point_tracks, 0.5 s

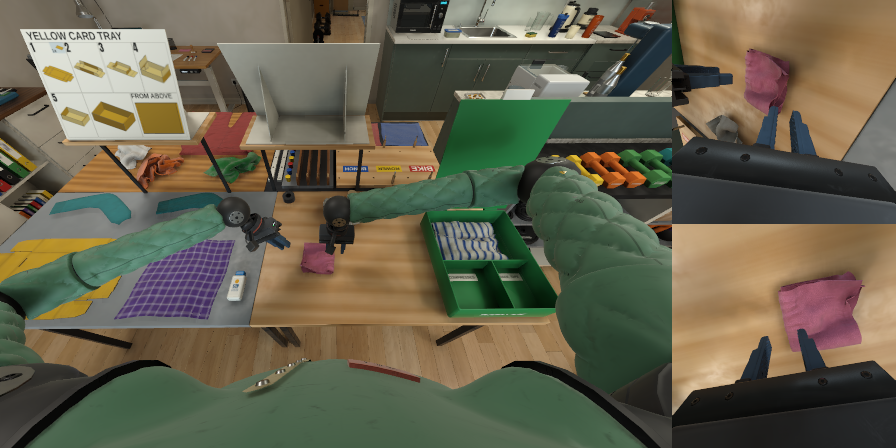R -2 92 798, -5 62 79, -100 -3 -3, 38. L -181 73 781, 53 52 67, -84 32 43, 18. Base. Head 0 52. Camera 763, 0 -61 -79
0: (336.0, 228.8, 0.704)
1: (342.5, 249.1, 0.799)
2: (326.2, 248.6, 0.797)
10: (256.6, 226.6, 0.700)
11: (279.0, 245.5, 0.789)
12: (287.2, 242.5, 0.772)
base: (0.000, 0.000, 0.000)
head: (0.002, 0.906)

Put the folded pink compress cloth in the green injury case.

0: (330.9, 233.2, 0.725)
1: (337.5, 252.2, 0.821)
2: (321.7, 251.7, 0.818)
10: (256.7, 226.6, 0.700)
11: (279.1, 245.5, 0.788)
12: (287.3, 242.5, 0.772)
base: (0.000, 0.000, 0.001)
head: (0.000, 0.905)
